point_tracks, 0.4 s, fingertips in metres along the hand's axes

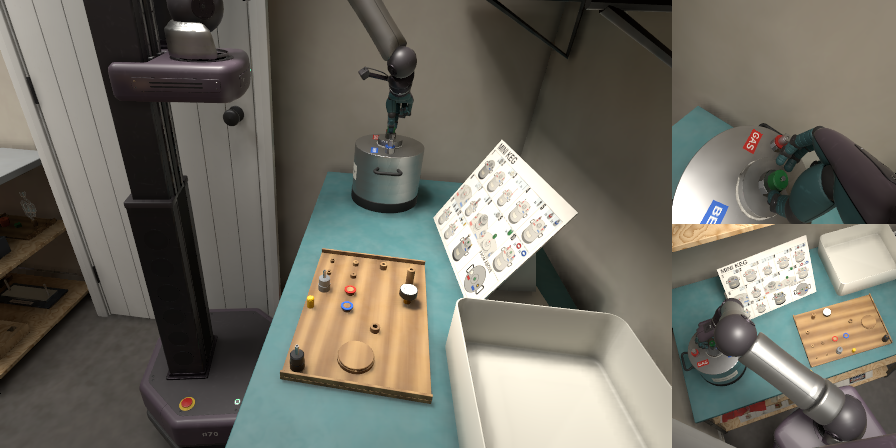R 174 -302 1235, -3 86 51, 20 -50 84, 31, tips 15 24 124, 23 71 125, 7 70 125, -10 41 62, -21 39 57. Base. Camera 1394, 4 -86 -51
0: (394.9, 86.4, 1.173)
1: (390.1, 128.7, 1.213)
2: (391.5, 123.9, 1.257)
3 thumb: (0.015, 0.024, 0.124)
4 index: (0.023, 0.071, 0.125)
5 middle: (0.007, 0.070, 0.125)
6 ring: (-0.010, 0.041, 0.062)
7 little: (-0.021, 0.039, 0.057)
base: (0.000, 0.000, 0.000)

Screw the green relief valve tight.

0: (394.8, 86.6, 1.171)
1: (396.5, 128.6, 1.216)
2: (384.1, 124.5, 1.248)
4 index: (0.023, 0.069, 0.125)
6 ring: (-0.010, 0.041, 0.065)
7 little: (-0.021, 0.039, 0.059)
